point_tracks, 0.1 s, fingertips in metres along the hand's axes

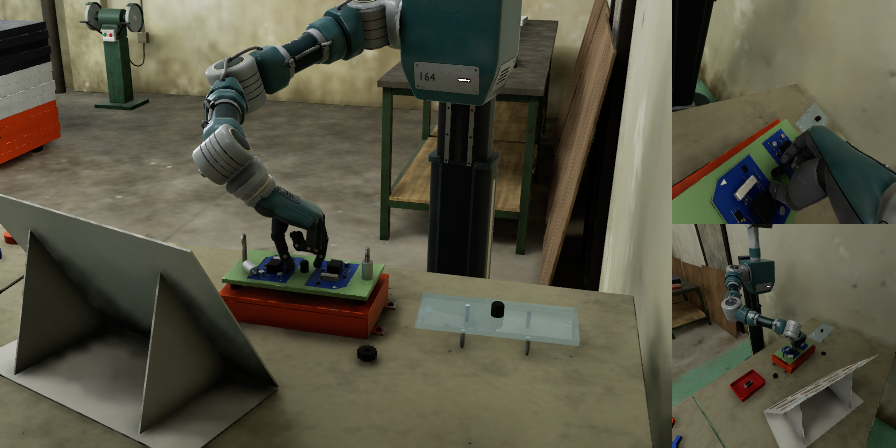R -52 61 1308, 8 93 35, 100 -10 3, 16, tips 16 25 125, 15 69 126, 7 43 69, -10 40 64, -21 38 57. Base. Camera 624, 0 -93 -37
0: (295.6, 190.6, 1.266)
1: (291.9, 261.5, 1.308)
2: (313.8, 259.3, 1.309)
3 thumb: (0.016, 0.025, 0.125)
4 index: (0.015, 0.069, 0.126)
5 middle: (0.007, 0.043, 0.069)
6 ring: (-0.010, 0.040, 0.064)
7 little: (-0.021, 0.038, 0.057)
base: (0.000, 0.000, 0.000)

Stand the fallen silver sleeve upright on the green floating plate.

0: (295.6, 190.7, 1.265)
1: (292.2, 261.5, 1.307)
2: (313.4, 259.4, 1.308)
4 index: (0.014, 0.068, 0.126)
5 middle: (0.007, 0.042, 0.073)
6 ring: (-0.010, 0.040, 0.066)
7 little: (-0.021, 0.039, 0.058)
